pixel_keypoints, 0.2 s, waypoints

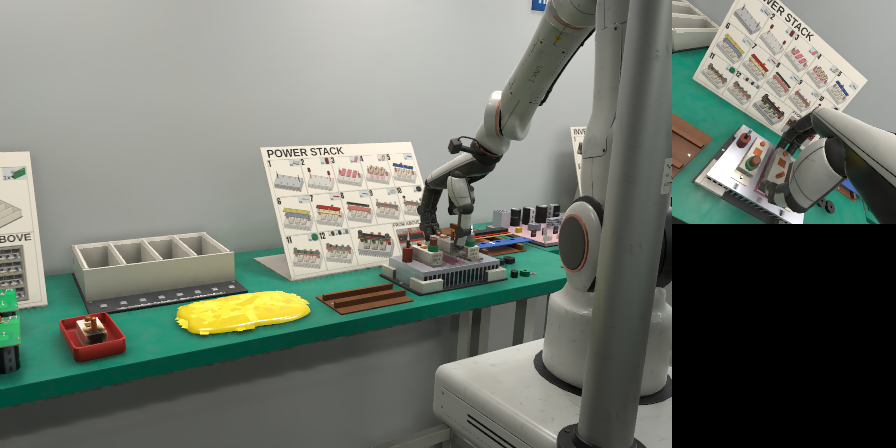R 233 25 1269, -2 98 22, -49 -20 85, 63, tips 22 23 177, 33 107 178, 9 107 178, -14 61 79, -31 59 72. Base. Camera 398, 2 -97 -22

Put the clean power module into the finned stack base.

R611434502618522506598513496t501518497i499490499m500492498r500500500l501500500 B500500500
